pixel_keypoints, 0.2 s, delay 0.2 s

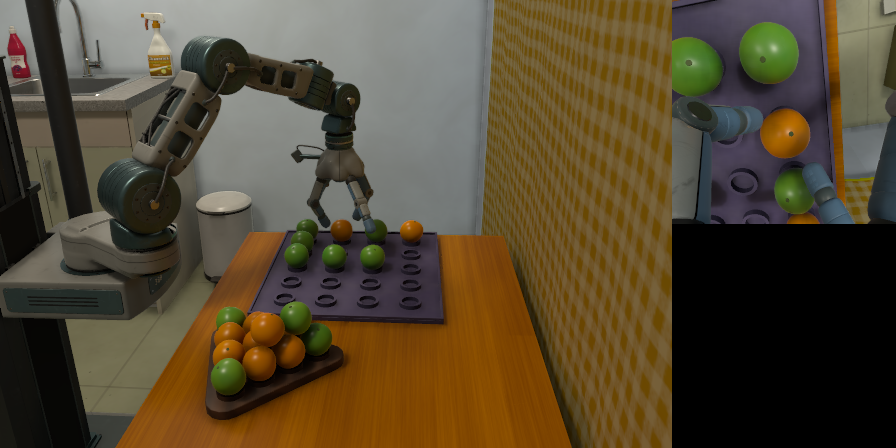R 12 -16 1411, 3 93 37, 88 -20 44, 57, tips 0 -38 157, 124 0 138, 0 38 158, -124 0 138. Base. Camera 580, -3 -93 -37

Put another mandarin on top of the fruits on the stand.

R504423505492504507517496503t500506500i500500501m500493500r501500500 B500500500
